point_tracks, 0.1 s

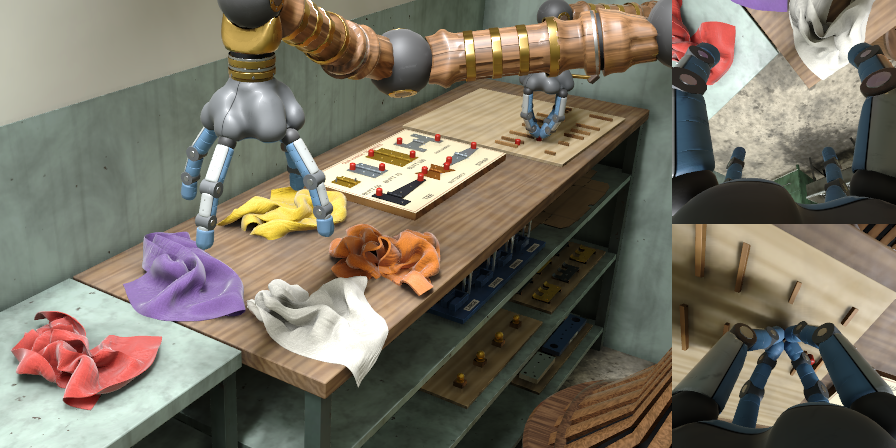R 509 -233 2183, -2 91 42, -85 21 -49, 5, tips 0 -12 178, 13 0 178, 0 13 178, -13 0 178. L -110 -24 1184, -2 90 43, 49 -36 79, 195, tips 0 110 179, 110 0 179, 0 -110 179, -110 0 179. Base. Camera 746, 2 -90 -43
0: (545.2, 82.3, 2.132)
1: (543.1, 128.4, 2.189)
2: (535.5, 130.0, 2.177)
3: (0.000, -0.012, 0.178)
4: (0.013, 0.000, 0.178)
5: (0.000, 0.013, 0.178)
6: (-0.013, 0.000, 0.178)
10: (252.0, 120.2, 1.133)
11: (295.4, 179.3, 1.270)
12: (205.2, 234.8, 1.099)
13: (0.000, 0.110, 0.179)
14: (0.110, 0.000, 0.179)
15: (0.000, -0.110, 0.179)
16: (-0.110, 0.000, 0.179)
base: (0.000, 0.000, 0.000)

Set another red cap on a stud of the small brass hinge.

0: (544.6, 83.5, 2.121)
1: (541.6, 130.0, 2.177)
2: (535.7, 131.3, 2.167)
3: (0.000, -0.008, 0.176)
4: (0.008, 0.000, 0.175)
5: (0.000, 0.007, 0.175)
6: (-0.007, 0.000, 0.175)
10: (251.9, 120.5, 1.133)
11: (295.3, 179.5, 1.270)
12: (205.0, 234.9, 1.099)
